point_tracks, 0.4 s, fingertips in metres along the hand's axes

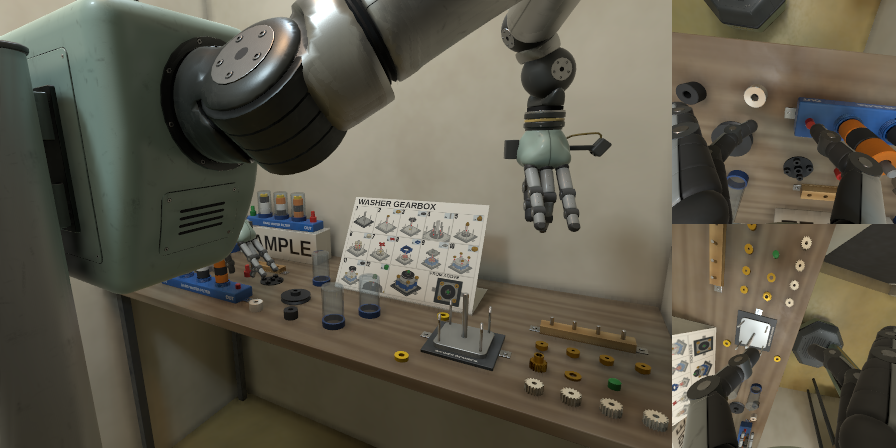R 343 -11 667, 4 98 22, -21 22 -95, 56, tips 0 -38 145, 23 101 131, 0 35 147, -23 102 129. L -266 130 1103, 5 98 21, -86 -6 51, 61, tips 0 40 145, 23 -100 131, 0 -39 147, -23 -102 129. Base. Camera 1291, -3 -97 -22
0: (541.2, 144.9, 0.641)
1: (529.7, 212.1, 0.703)
2: (542.3, 221.1, 0.631)
3 thumb: (0.000, -0.038, 0.145)
4 index: (0.023, 0.101, 0.131)
5 middle: (0.000, 0.035, 0.147)
6 ring: (-0.023, 0.102, 0.129)
10: (236.7, 227.6, 1.078)
11: (230.7, 267.2, 1.124)
12: (251.8, 270.8, 1.082)
13 thumb: (0.000, 0.040, 0.145)
14 index: (0.023, -0.100, 0.131)
15 middle: (0.000, -0.039, 0.147)
16 ring: (-0.023, -0.102, 0.129)
base: (0.000, 0.000, 0.000)

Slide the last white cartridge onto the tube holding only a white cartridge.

0: (541.3, 144.9, 0.641)
1: (529.7, 212.1, 0.703)
2: (542.3, 221.1, 0.631)
4 index: (0.023, 0.103, 0.129)
5 middle: (0.000, 0.036, 0.147)
10: (243.0, 234.2, 1.064)
11: (239.9, 273.0, 1.117)
12: (254.8, 279.2, 1.058)
13 thumb: (0.000, 0.041, 0.145)
14 index: (0.023, -0.103, 0.129)
